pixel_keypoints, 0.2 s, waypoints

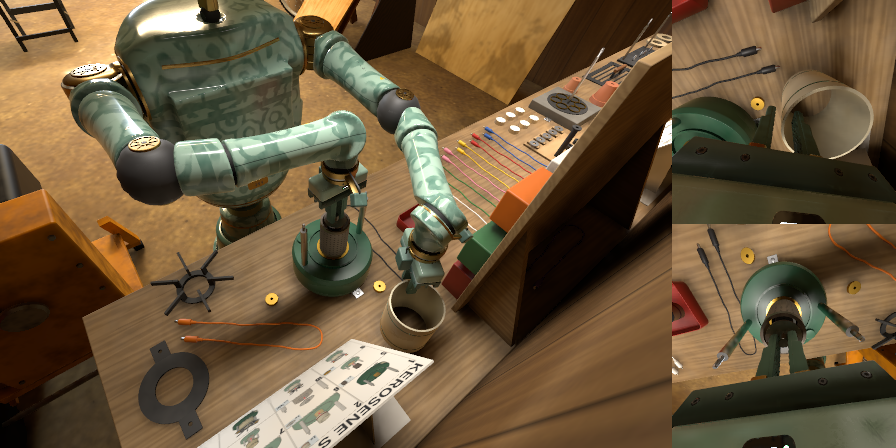R -2 -20 727, -6 62 78, -80 44 -41, 12. L 157 124 718, -6 63 77, 13 77 -62, 24. Base. Camera 746, 6 -62 -78

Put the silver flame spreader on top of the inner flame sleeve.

R502424501507478505488493495 L587537500574591510571578490 B500500500
